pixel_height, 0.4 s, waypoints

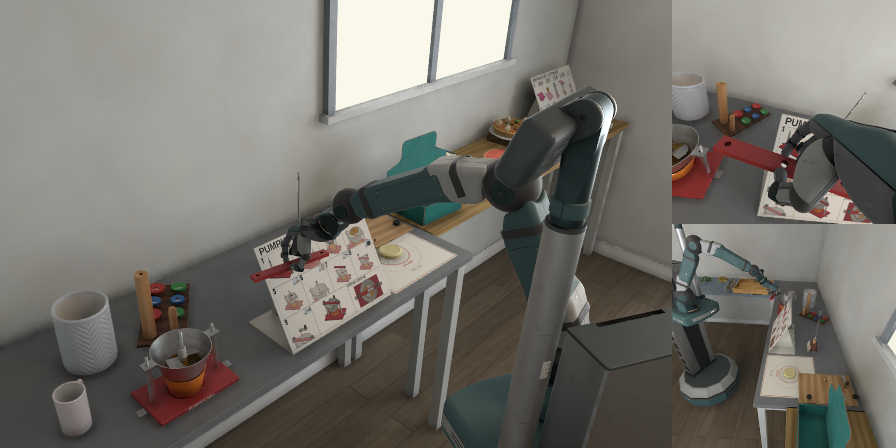R -92 782 1204, -35 92 -21, -44 4 90, 10, tips 15 29 108, 19 63 110, 6 45 63. Base. Camera 1039, 1 48 87, 100 -2 0

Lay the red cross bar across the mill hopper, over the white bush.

R247285233499486501490t504521486i504476483m500500500 B500500500
